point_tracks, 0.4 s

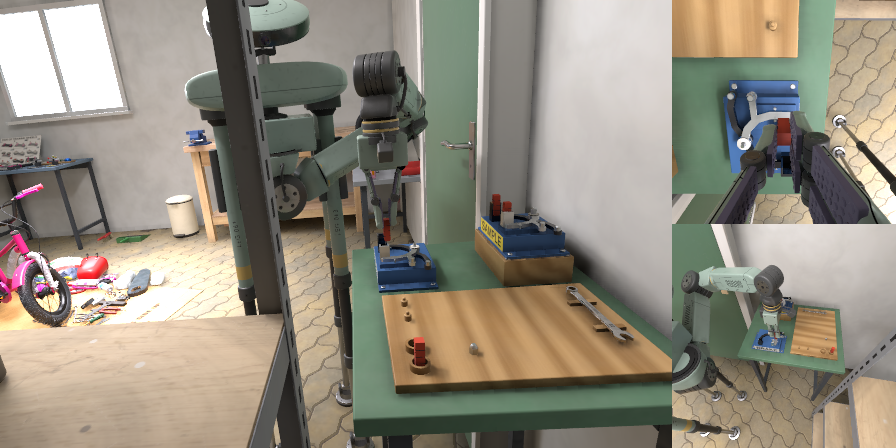R 91 -15 735, 9 95 30, -100 8 6, 11. Base. Camera 1177, -9 -95 -31
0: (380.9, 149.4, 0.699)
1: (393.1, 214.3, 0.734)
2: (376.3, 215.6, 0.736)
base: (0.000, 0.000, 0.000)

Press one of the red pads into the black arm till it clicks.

0: (376.2, 146.6, 0.768)
1: (384.4, 206.2, 0.804)
2: (374.4, 206.9, 0.805)
